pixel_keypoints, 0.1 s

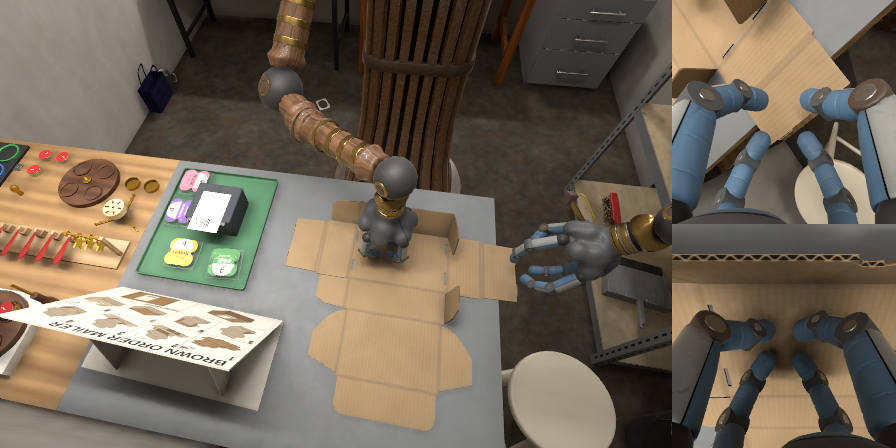R 121 56 936, 4 50 86, 57 70 -43, 31, tips 0 -25 178, 25 0 179, 0 26 178, -25 0 178. L 437 91 844, -56 32 76, 18 -85 49, 50, tips 0 35 179, 35 0 179, 0 -35 179, -35 0 179. Base. Camera 862, -4 -50 -86

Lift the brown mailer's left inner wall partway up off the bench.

R550500515541526511551542516t500506497i490500496m500491496r510500496 L744538504687537506689582502t500500500i500500500m500500500r500500500 B500500500
